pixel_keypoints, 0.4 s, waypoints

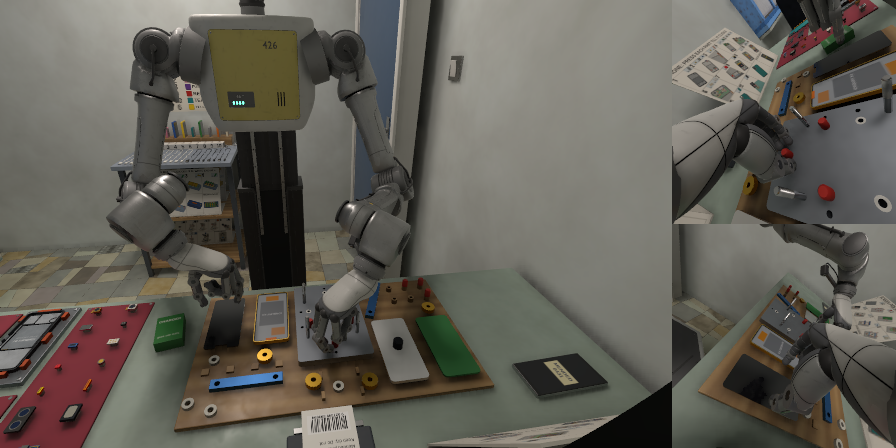R -249 161 713, 2 89 45, 100 -5 7, 33, tips 13 16 134, 16 85 136, 6 47 80, -11 43 71. L -1 229 662, -3 93 38, 78 -22 59, 22, tips 16 -32 134, 26 -70 136, 7 -71 135, -11 -45 66. Base. Camera 544, 1 -89 -45

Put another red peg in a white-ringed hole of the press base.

R374538500374611500395608500t500500500i500499499m500500500r500500500 L501578484508649488489663482t500501500i500500500m500501500r500502505 B500500500
